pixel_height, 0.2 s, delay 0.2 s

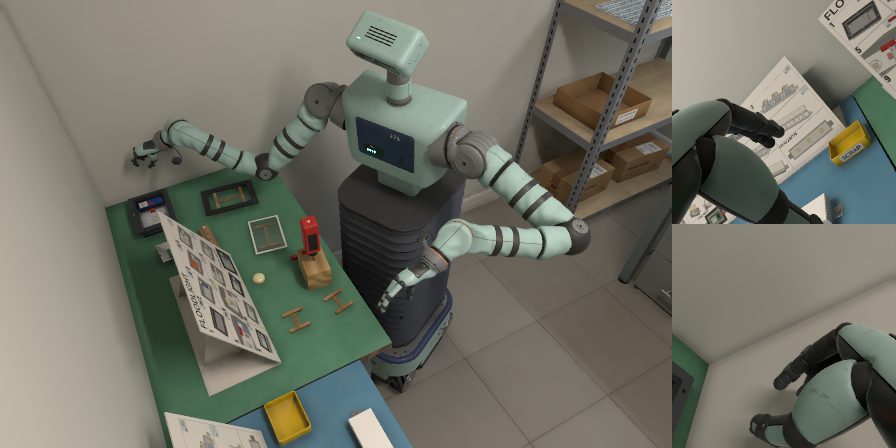R -665 998 1276, -37 91 20, -92 -34 -18, 15, tips 13 20 104, 13 59 105, 6 37 62. L 99 955 683, -36 89 -28, 70 45 55, 81, tips 13 10 103, 18 -89 104, 3 -89 105. Base. Camera 1165, -3 71 70, 100 4 0

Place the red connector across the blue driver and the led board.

R168181171476479510500t500500500i500500500m500500500 L395301210500500500500t500500500 B500500500
